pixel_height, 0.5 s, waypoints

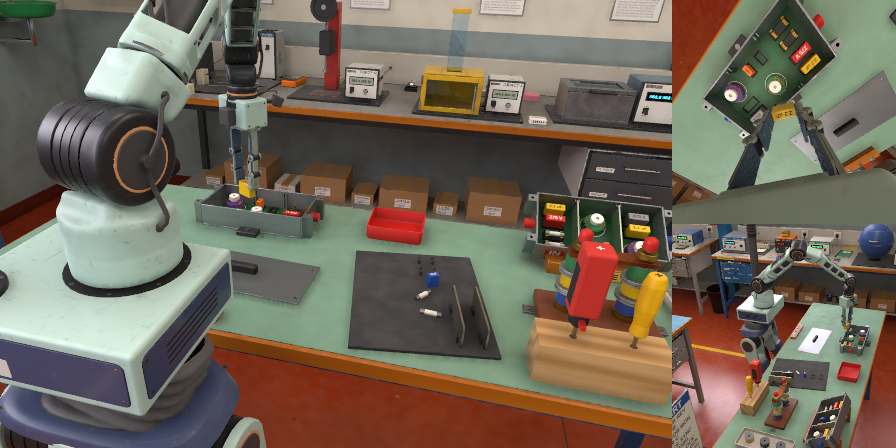R -193 420 1059, -1 100 -1, 73 0 -69, 39. Base. Camera 555, 1 45 89, 100 -3 0

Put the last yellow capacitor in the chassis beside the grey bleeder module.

R224182096501445500491 B500500500
